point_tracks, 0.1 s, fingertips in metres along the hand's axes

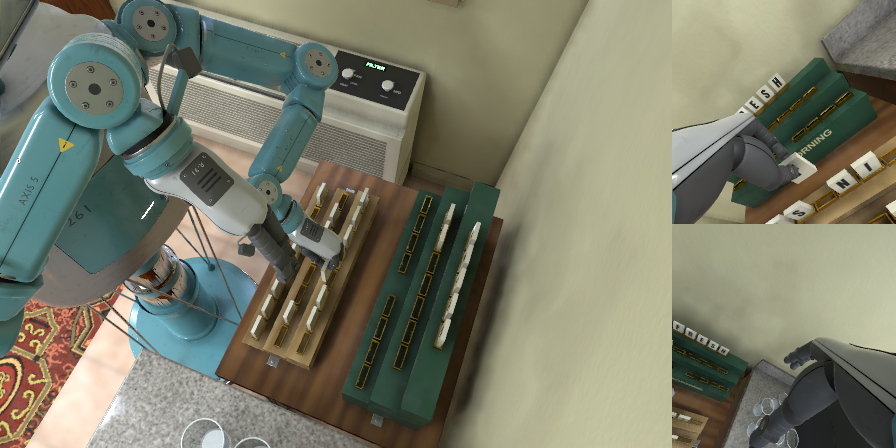R -99 14 568, 2 45 89, 80 53 -28, 96, tips 15 -12 123, 21 106 124, 4 106 125. L -17 79 1018, 13 48 87, -94 -21 26, 0, tips 15 -36 124, 17 -54 125, 6 -44 64. Base. Camera 1148, -2 -45 -89
0: (223.3, 178.6, 0.461)
1: (208.3, 208.3, 0.585)
2: (286.5, 264.5, 0.552)
3 thumb: (0.015, -0.012, 0.123)
4 index: (0.021, 0.106, 0.124)
5 middle: (0.004, 0.106, 0.125)
10: (316.5, 235.0, 0.914)
11: (321.7, 261.7, 1.021)
12: (331.1, 264.1, 1.015)
13 thumb: (0.015, -0.036, 0.124)
14 index: (0.017, -0.054, 0.125)
15 middle: (0.006, -0.044, 0.064)
base: (0.000, 0.000, 0.000)

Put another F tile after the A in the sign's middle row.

10: (345.7, 227.1, 0.896)
11: (347.8, 255.0, 1.002)
12: (357.7, 257.4, 0.997)
13 thumb: (0.016, -0.046, 0.121)
14 index: (0.018, -0.043, 0.122)
15 middle: (0.006, -0.045, 0.063)
